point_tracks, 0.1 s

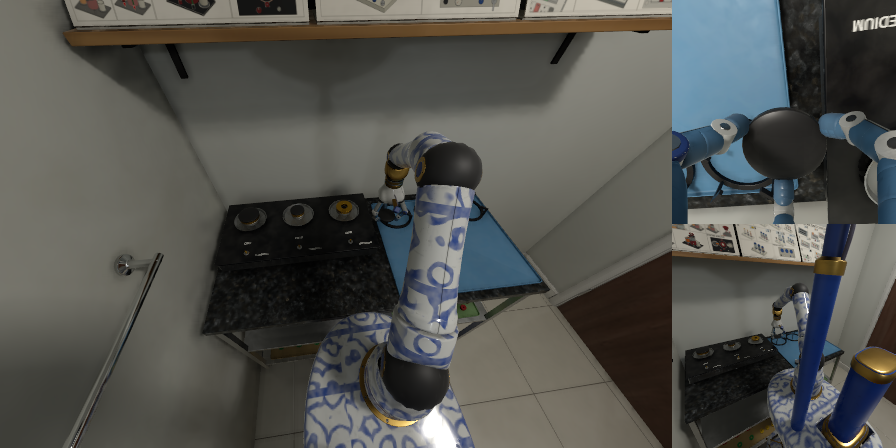R 193 -37 856, 2 65 76, -87 -36 33, 62, tips 0 -39 146, 34 20 146, -34 19 146. Base. Camera 761, 0 -65 -76
0: (390.9, 189.2, 0.765)
1: (395.9, 217.0, 0.842)
2: (375.6, 209.5, 0.869)
3: (0.000, -0.039, 0.146)
4: (0.034, 0.020, 0.146)
5: (-0.034, 0.019, 0.146)
base: (0.000, 0.000, 0.000)

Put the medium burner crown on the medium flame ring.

0: (374.9, 180.3, 0.775)
1: (379.3, 207.9, 0.856)
2: (363.3, 202.0, 0.878)
3: (0.000, -0.030, 0.143)
4: (0.021, 0.012, 0.142)
5: (-0.021, 0.012, 0.142)
